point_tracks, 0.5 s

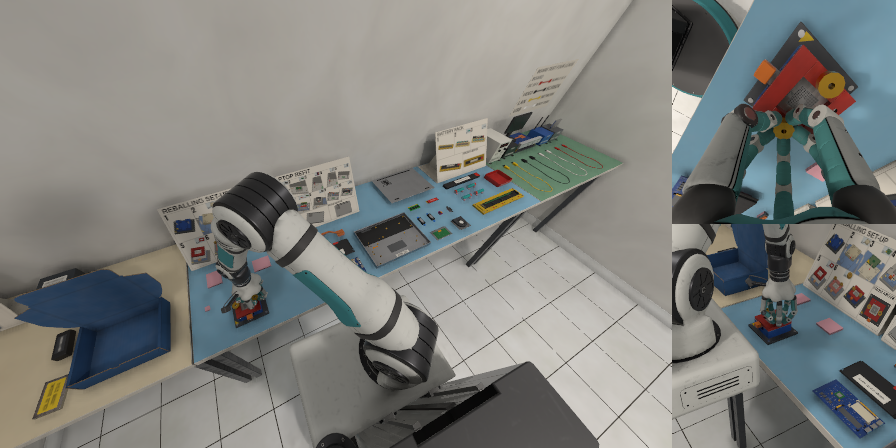R -317 284 871, 0 65 76, -21 -75 63, 20, tips 0 -18 146, 17 -7 146, 11 14 146, -11 14 145, -17 -6 146. Base. Camera 916, 0 -64 -77
0: (244.2, 282.4, 0.779)
1: (253.5, 301.1, 0.858)
2: (253.7, 291.3, 0.883)
3: (0.000, -0.018, 0.146)
4: (0.017, -0.007, 0.146)
5: (0.011, 0.014, 0.146)
6: (-0.011, 0.014, 0.145)
7: (-0.017, -0.006, 0.146)
base: (0.000, 0.000, 0.000)

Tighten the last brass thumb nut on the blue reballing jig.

0: (244.2, 282.4, 0.779)
1: (250.7, 298.1, 0.866)
2: (256.4, 294.0, 0.877)
3: (0.000, -0.012, 0.143)
4: (0.007, 0.001, 0.139)
5: (0.004, 0.005, 0.141)
6: (-0.004, 0.009, 0.141)
7: (-0.007, -0.004, 0.141)
base: (0.000, 0.000, -0.001)
